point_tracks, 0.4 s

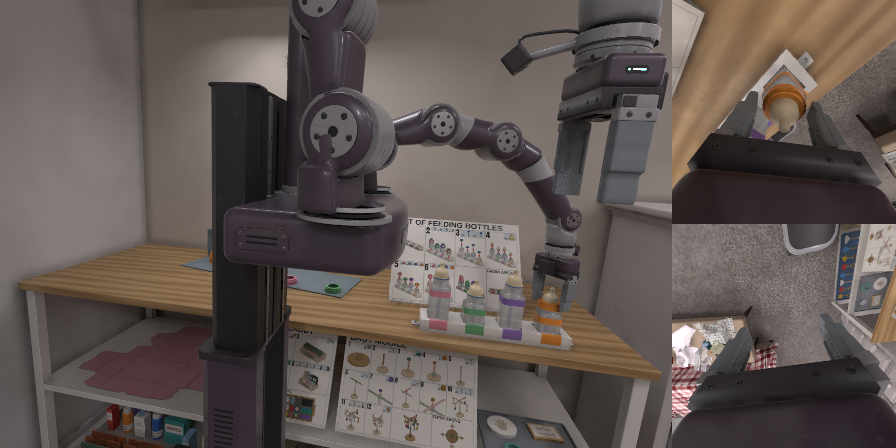R 269 -39 387, -5 98 17, 17 -16 97, 94. L 573 205 970, -5 98 17, 38 18 -91, 70. Base. Camera 455, 5 -98 -17
0: (608.5, 67.3, 0.367)
1: (619.2, 190.4, 0.332)
2: (564.1, 183.4, 0.443)
10: (556.5, 256.2, 0.950)
11: (565.8, 306.3, 0.930)
12: (534.7, 293.8, 1.011)
base: (0.000, 0.000, 0.000)

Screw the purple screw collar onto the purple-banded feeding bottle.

0: (608.0, 67.2, 0.367)
1: (618.9, 190.3, 0.332)
2: (563.9, 183.4, 0.443)
10: (542.1, 226.2, 0.955)
11: (554.2, 274.5, 0.943)
12: (518.1, 266.0, 1.008)
